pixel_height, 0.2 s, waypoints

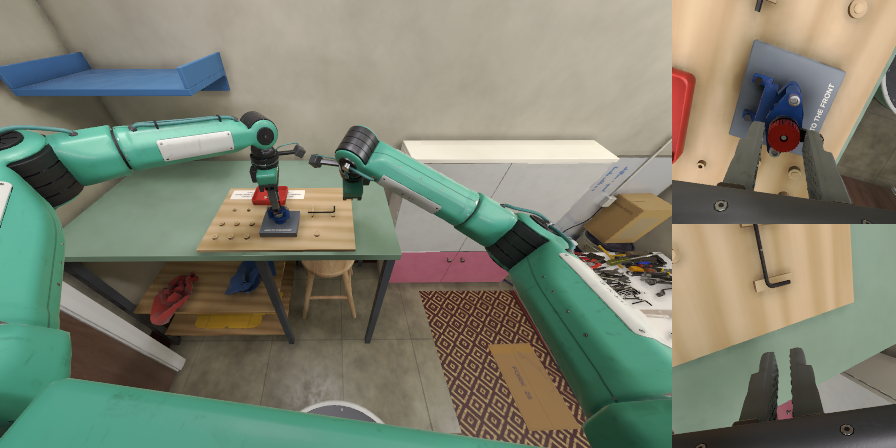R 39 391 534, -1 87 49, -1 -49 87, 11. L -181 417 529, 0 100 0, 16 0 -99, 32. Camera 536, 0 70 72, 100 0 0

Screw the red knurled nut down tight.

R348192145 L274200119500437500500
